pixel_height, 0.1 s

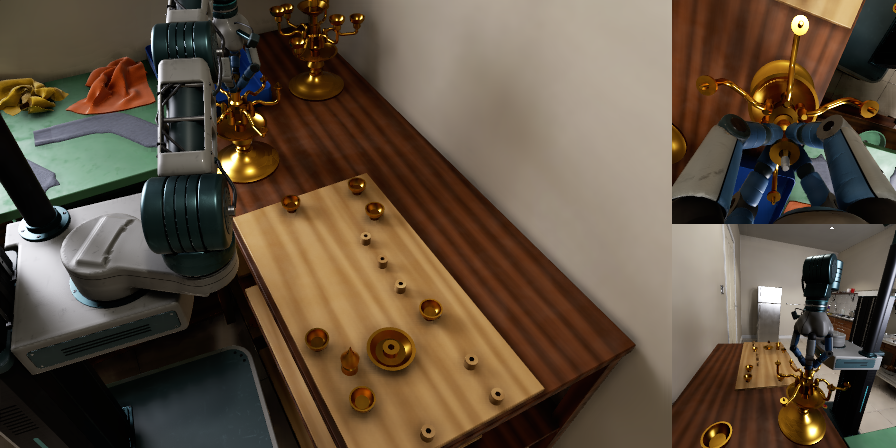R -236 619 1040, -2 100 -1, -100 -2 2, 13, tips 0 -15 155, 16 0 157, 0 17 156, -16 0 157. Base. Camera 853, -1 72 69, 100 1 0

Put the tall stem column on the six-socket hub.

R234086223500500500487t500526482i457500463m500459468r543500465 B500500500
